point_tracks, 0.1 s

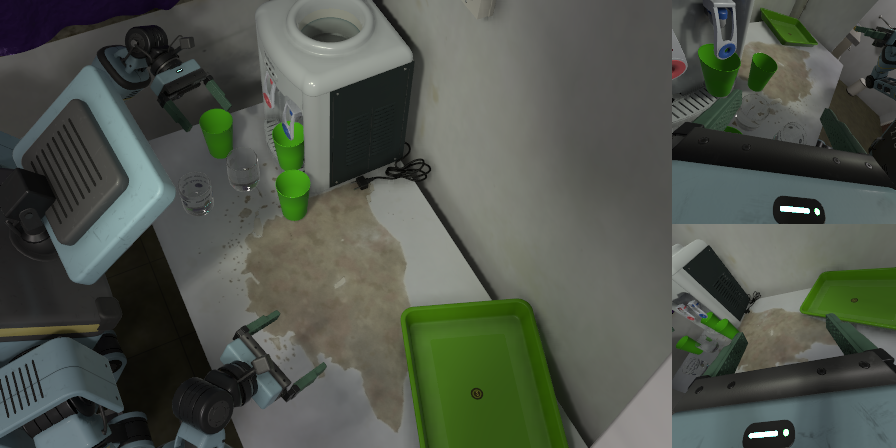R -69 203 1348, 64 -35 68, 67 70 -27, 110. L -281 -237 1720, 64 77 -5, -61 46 -65, 110. Camera 1501, 1 -56 -83
0: (243.7, 376.6, 1.266)
1: (269.8, 314.7, 1.365)
2: (319.7, 371.1, 1.331)
10: (170.9, 71.6, 1.725)
11: (183.7, 125.2, 1.677)
12: (226.4, 103.0, 1.762)

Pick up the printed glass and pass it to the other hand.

hold
